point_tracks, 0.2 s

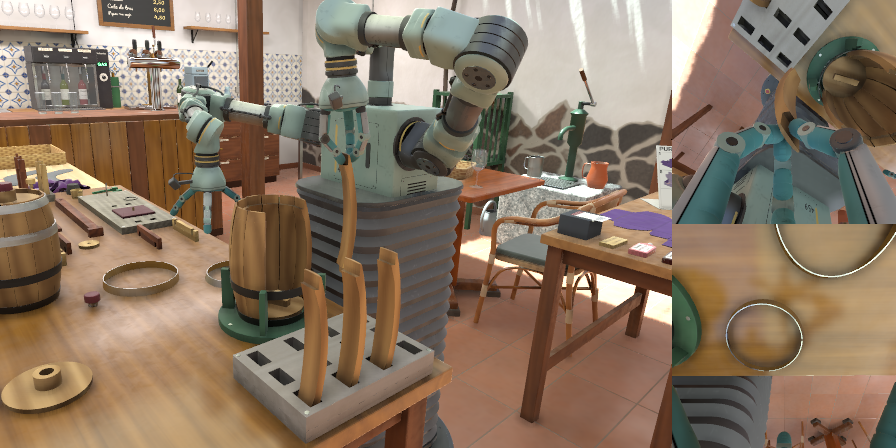R -326 -4 1309, -3 95 30, -18 -30 94, 142, tips 0 -108 127, 96 55 129, -95 55 129. L 24 -133 980, 9 94 33, -93 19 -30, 3, tips 0 14 147, 5 -5 145, -6 -5 145. Base. Camera 545, 3 -95 -30
0: (206.9, 176.2, 1.273)
1: (207.5, 231.4, 1.233)
2: (210.7, 212.7, 1.385)
3: (0.000, -0.108, 0.127)
4: (0.096, 0.055, 0.129)
5: (-0.095, 0.055, 0.129)
10: (342.2, 91.2, 0.940)
11: (341.6, 155.6, 0.976)
12: (352.8, 153.7, 0.983)
13: (0.000, 0.014, 0.147)
14: (0.005, -0.005, 0.145)
15: (-0.006, -0.005, 0.145)
base: (0.000, 0.000, 0.000)

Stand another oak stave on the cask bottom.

0: (206.8, 176.2, 1.274)
1: (207.4, 231.4, 1.234)
2: (210.6, 212.7, 1.386)
3: (0.000, -0.109, 0.127)
5: (-0.096, 0.055, 0.128)
10: (318.2, 89.3, 0.987)
11: (315.3, 151.0, 1.023)
12: (331.4, 149.1, 1.029)
13: (0.000, -0.009, 0.134)
14: (-0.016, 0.009, 0.127)
15: (0.015, 0.009, 0.128)
